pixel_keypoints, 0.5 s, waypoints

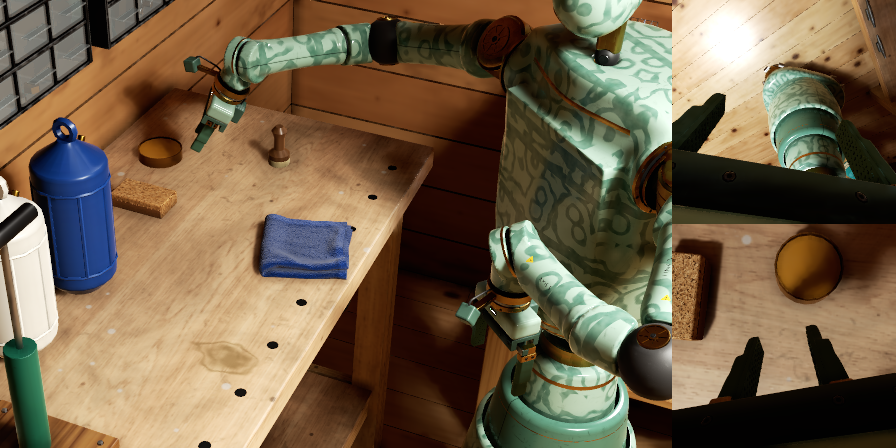R -266 -170 2107, -50 64 59, 6 -65 76, 44. L 246 210 1638, -4 82 57, -40 -53 74, 110. Camera 1152, 4 -82 -57

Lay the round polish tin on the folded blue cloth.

R366302526330371524343349524 L670612500
